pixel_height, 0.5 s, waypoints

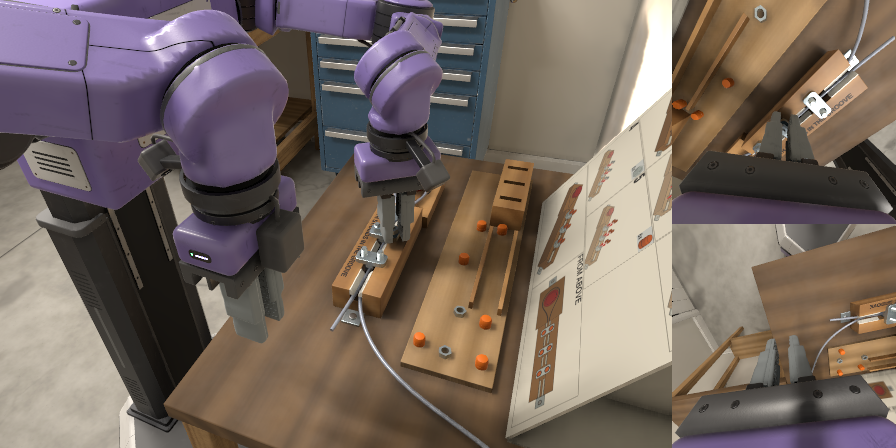R -85 329 307, 0 100 0, 43 0 90, 18. L 57 412 530, 0 100 0, -99 0 -17, 12. Base. Camera 472, -3 60 80, 100 5 0

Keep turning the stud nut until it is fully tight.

R258314143 L400224059500362500515 B500500500
